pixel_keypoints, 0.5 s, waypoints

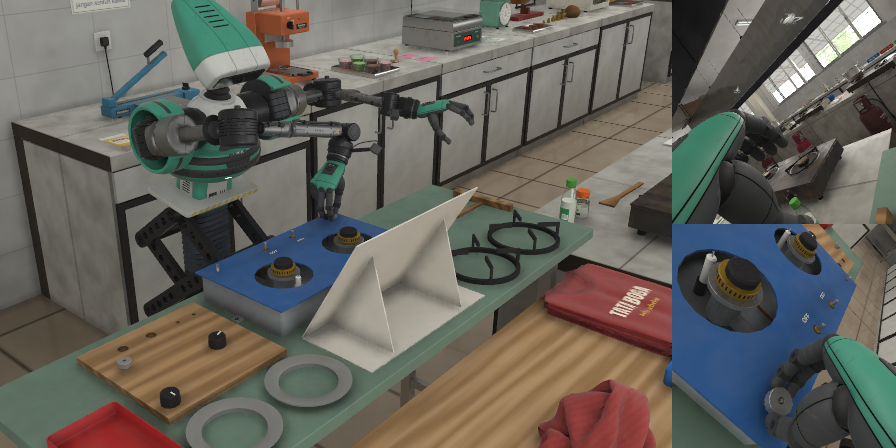R -11 -28 2033, 1 91 40, -50 36 -79, 20, tips 14 29 124, 24 64 125, 6 63 125, -10 43 55, -22 42 51. L 364 -277 2260, 69 71 12, -68 59 43, 73, tips 15 -3 125, 21 -91 126, 4 -91 125, -12 -91 122, -27 -91 108. Base. Camera 872, 0 -92 -40

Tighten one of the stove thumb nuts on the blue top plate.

R494420500499481498490486503t501501500i500499500m500499499r500500500l501499500 L594315501610373500632346501t500500500i500500500m500500500r500500500l500498499 B500500500
